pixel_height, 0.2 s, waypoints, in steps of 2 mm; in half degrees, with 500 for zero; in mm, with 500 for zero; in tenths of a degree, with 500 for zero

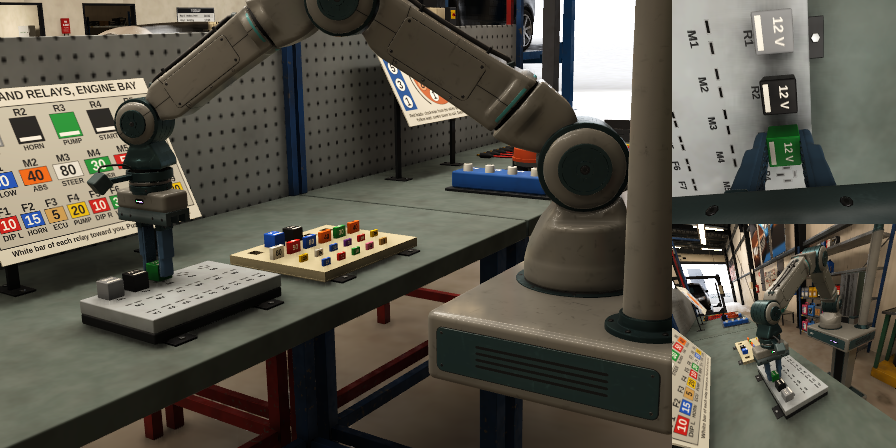R -286 333 1237, 0 100 0, -79 0 61, 27. Base. Camera 1247, -1 22 98, 100 4 0

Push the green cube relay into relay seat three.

R158271453500500499490 B500500500
